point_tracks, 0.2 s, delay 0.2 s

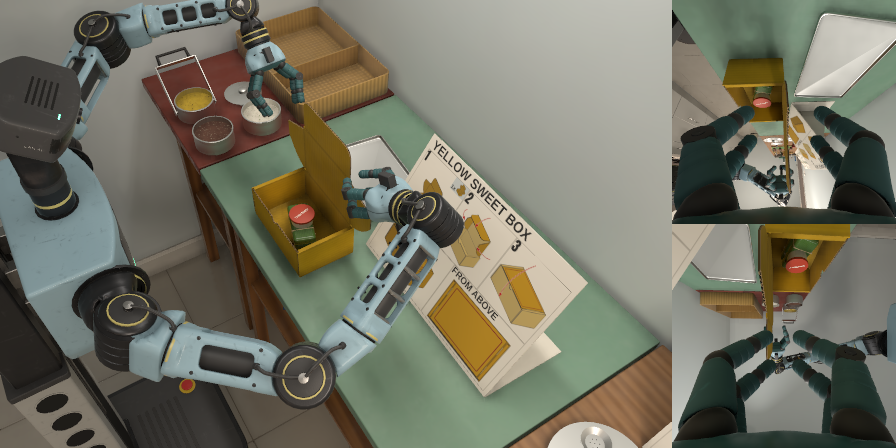R 42 -67 1112, -50 -28 82, -83 43 -36, 19, tips 19 -19 131, 19 17 130, -19 17 130, -19 -17 130. L -121 -268 1348, 36 90 26, 86 -43 29, 61, tips 19 39 131, 19 -39 131, -19 -39 131, -19 39 131. Base. Camera 1065, 0 -65 -76
0: (396.1, 203.0, 1.014)
1: (366.5, 182.3, 1.119)
2: (349.0, 191.1, 1.105)
3: (0.019, -0.019, 0.131)
4: (0.019, 0.017, 0.130)
5: (-0.019, 0.017, 0.130)
6: (-0.019, -0.017, 0.130)
10: (260.0, 50.6, 1.316)
11: (296.9, 96.3, 1.360)
12: (264.7, 109.7, 1.336)
13: (0.019, 0.039, 0.131)
14: (0.019, -0.039, 0.131)
15: (-0.019, -0.039, 0.131)
16: (-0.019, 0.039, 0.131)
base: (0.000, 0.000, 0.000)

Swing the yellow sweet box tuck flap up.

0: (395.5, 187.4, 1.035)
1: (369.4, 161.5, 1.137)
2: (349.8, 169.8, 1.122)
3: (0.019, -0.020, 0.131)
4: (0.019, 0.020, 0.131)
5: (-0.019, 0.020, 0.131)
6: (-0.019, -0.020, 0.131)
10: (259.9, 50.6, 1.317)
11: (296.8, 96.2, 1.360)
12: (264.5, 109.7, 1.336)
14: (0.019, -0.040, 0.131)
15: (-0.019, -0.040, 0.131)
16: (-0.019, 0.040, 0.131)
